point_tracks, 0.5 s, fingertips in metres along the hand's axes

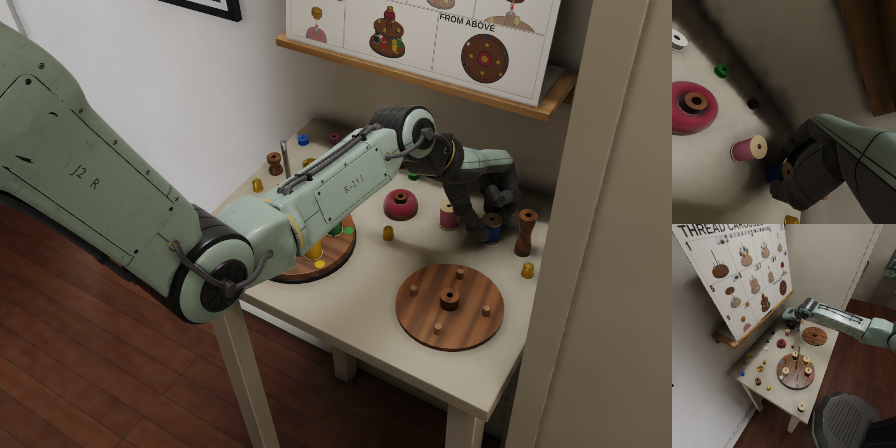R 239 -3 1068, 38 81 44, 64 -57 51, 23, tips 19 35 148, 31 76 150, 8 77 150, -13 48 74. Camera 800, -8 -71 -70
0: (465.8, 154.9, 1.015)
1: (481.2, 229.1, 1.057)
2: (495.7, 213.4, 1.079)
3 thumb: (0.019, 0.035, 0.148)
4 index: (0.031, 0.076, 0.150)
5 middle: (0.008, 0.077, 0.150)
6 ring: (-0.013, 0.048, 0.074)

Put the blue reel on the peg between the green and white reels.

0: (461.4, 143.7, 0.998)
1: (479.9, 216.7, 1.044)
2: (489.6, 206.5, 1.058)
3 thumb: (0.020, 0.044, 0.146)
4 index: (0.031, 0.072, 0.149)
5 middle: (0.008, 0.072, 0.149)
6 ring: (-0.013, 0.050, 0.068)
